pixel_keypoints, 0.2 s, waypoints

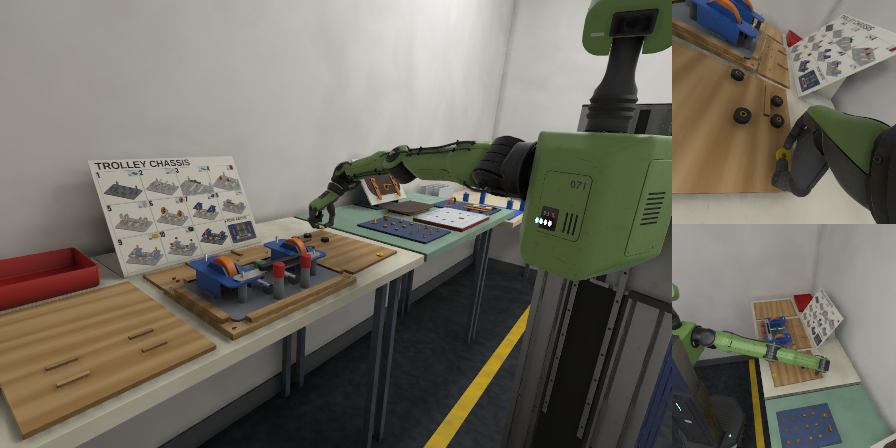R -54 18 1296, -5 97 25, -87 8 -49, 7, tips 18 30 107, 18 61 108, 6 43 71, -10 40 63. Base. Camera 383, 6 -96 -26

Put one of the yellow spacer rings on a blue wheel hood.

R485436490486488487483488490t500502498i501496498m500500497r500500498 B500500500
